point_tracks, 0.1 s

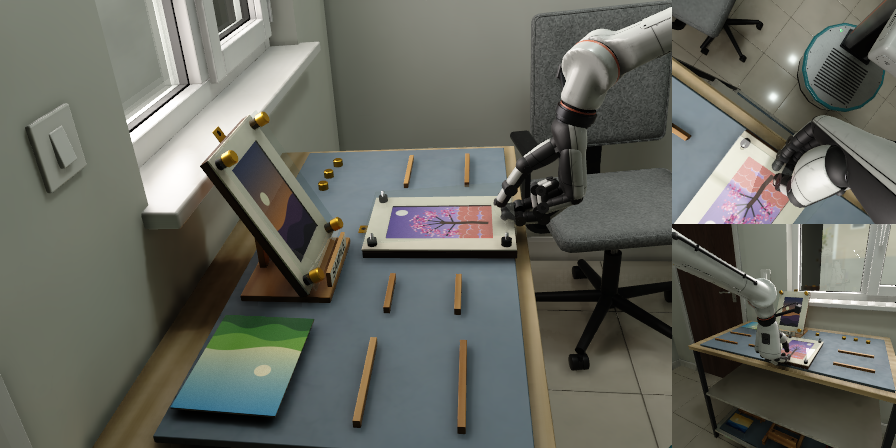R 312 -37 1214, -74 51 43, 65 71 26, 1, tips 22 58 175, 35 81 179, 9 81 178, -14 61 79, -32 59 72. Base. Camera 632, -10 -88 -47
0: (564.1, 166.3, 1.162)
1: (502.3, 198.4, 1.211)
2: (509.1, 206.7, 1.216)
3: (0.022, 0.058, 0.175)
4: (0.035, 0.081, 0.179)
5: (0.009, 0.081, 0.178)
6: (-0.014, 0.061, 0.079)
7: (-0.032, 0.059, 0.072)
base: (0.000, 0.000, 0.000)

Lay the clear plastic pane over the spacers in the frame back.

0: (562.3, 162.9, 1.159)
1: (502.1, 197.4, 1.210)
2: (509.2, 205.4, 1.215)
3: (0.022, 0.056, 0.175)
4: (0.034, 0.080, 0.178)
5: (0.009, 0.080, 0.177)
6: (-0.015, 0.061, 0.080)
7: (-0.031, 0.059, 0.073)
